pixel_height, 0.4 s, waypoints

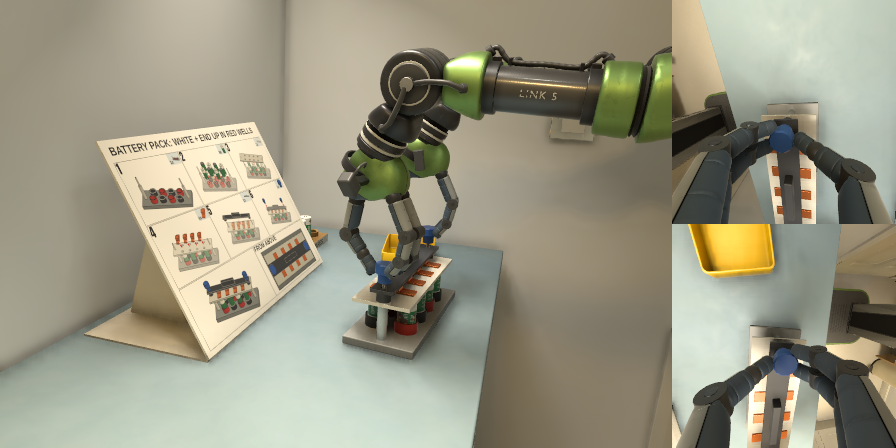R 161 228 876, 17 98 -3, 96 -17 -21, 17, tips 0 -19 145, 12 16 147, -12 15 146. L 71 229 680, 15 98 -10, -81 18 55, 18, tips 0 18 145, 12 -16 146, -12 -18 146. Base. Camera 348, 1 25 97, 100 -4 0

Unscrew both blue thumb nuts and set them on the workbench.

R428210148500500500485t500511496i500493498m500492497 L384242148500500500485t500494498i500504499m500504499 B500500500
